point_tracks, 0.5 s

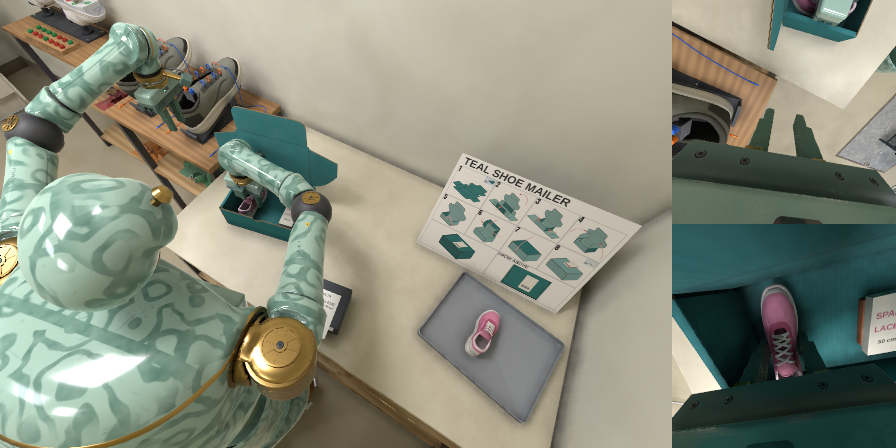R -270 -74 979, -2 51 86, 95 28 -14, 39. L -444 -284 840, -2 53 85, -31 80 -50, 28. Base. Camera 840, 1 -52 -85
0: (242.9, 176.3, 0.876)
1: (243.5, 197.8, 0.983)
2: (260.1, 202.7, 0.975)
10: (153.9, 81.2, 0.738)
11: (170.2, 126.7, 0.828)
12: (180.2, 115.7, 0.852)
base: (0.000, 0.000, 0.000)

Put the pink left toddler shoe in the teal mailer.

0: (243.5, 177.5, 0.880)
1: (242.6, 198.3, 0.988)
2: (261.9, 204.0, 0.978)
10: (154.0, 81.2, 0.738)
11: (170.2, 126.7, 0.828)
12: (180.2, 115.7, 0.852)
